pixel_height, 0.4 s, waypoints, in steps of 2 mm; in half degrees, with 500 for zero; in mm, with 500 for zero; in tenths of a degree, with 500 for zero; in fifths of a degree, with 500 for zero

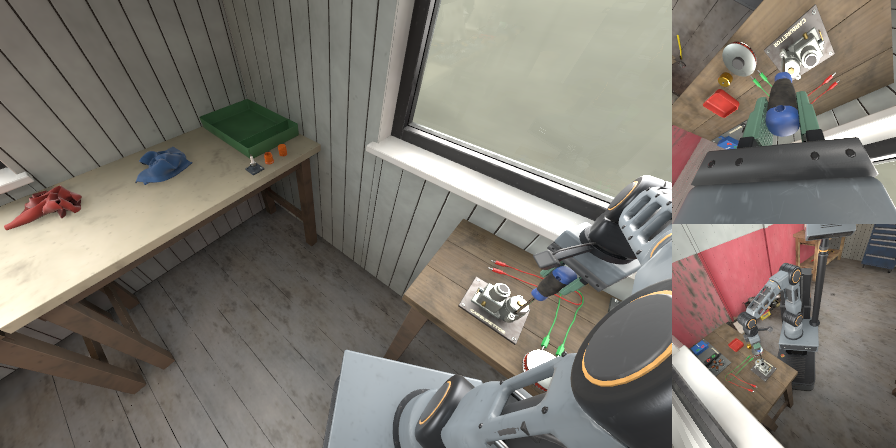R 431 428 236, 1 100 0, -37 1 93, 31. Base. Head 12 49. Camera 1476, 0 75 66, 100 0 0

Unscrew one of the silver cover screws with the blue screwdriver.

R562277524500610500491 B500500500
